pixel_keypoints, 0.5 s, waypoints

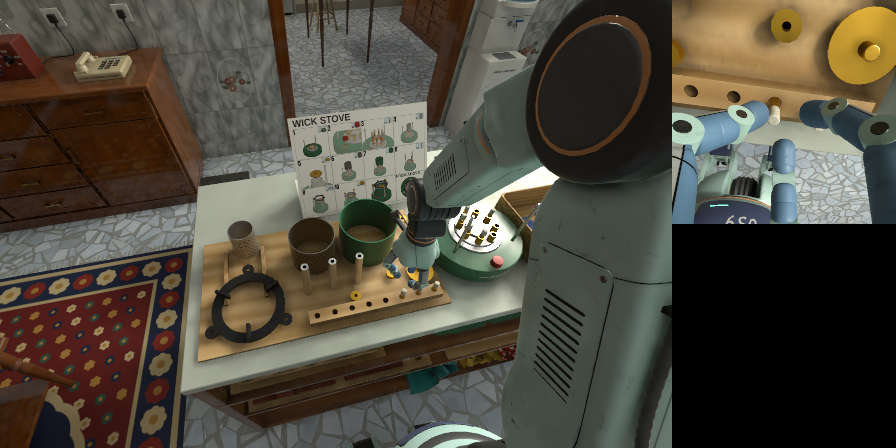R 167 119 702, 0 65 76, 99 10 -9, 26, tips 0 -21 146, 18 11 147, -18 10 147. Base. Head -12 50. Camera 1534, 0 -64 -77

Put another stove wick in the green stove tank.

R580544490561586491577590492t500500500i500500500m500500500 B500500500
